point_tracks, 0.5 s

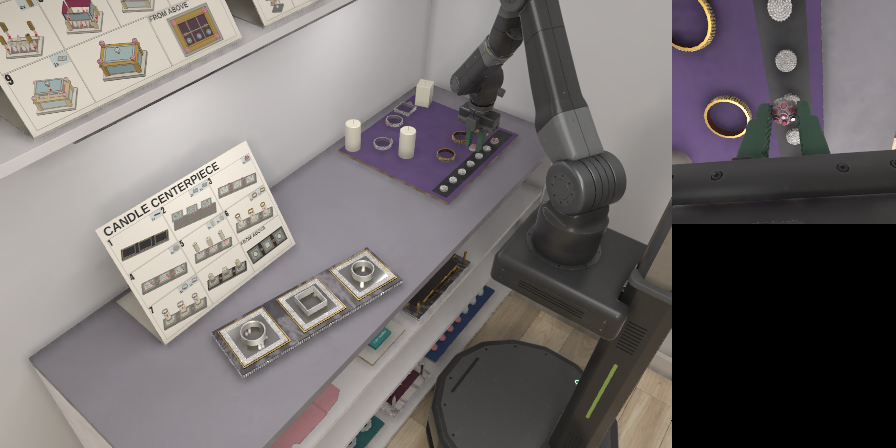R 409 -234 1758, 1 73 69, 75 45 -49, 23. Base. Camera 1107, -1 -73 -68
0: (479.2, 109.2, 1.676)
1: (466.7, 141.2, 1.769)
2: (479.2, 146.8, 1.748)
base: (0.000, 0.000, 0.000)

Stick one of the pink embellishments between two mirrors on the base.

0: (455.3, 127.3, 1.608)
1: (445.0, 160.3, 1.698)
2: (454.6, 165.1, 1.682)
